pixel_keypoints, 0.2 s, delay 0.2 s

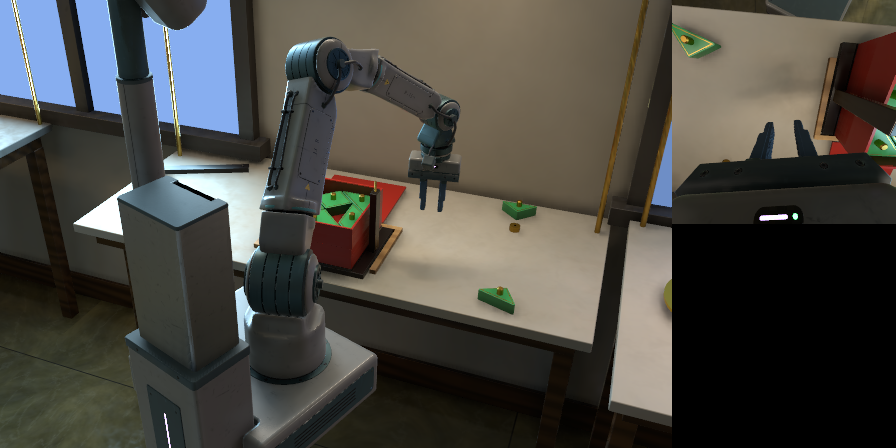R 217 -44 1659, 0 86 50, -98 -11 19, 28. Base. Camera 939, 0 -87 -50

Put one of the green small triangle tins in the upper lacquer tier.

R639437451642515449623506458 B500500500
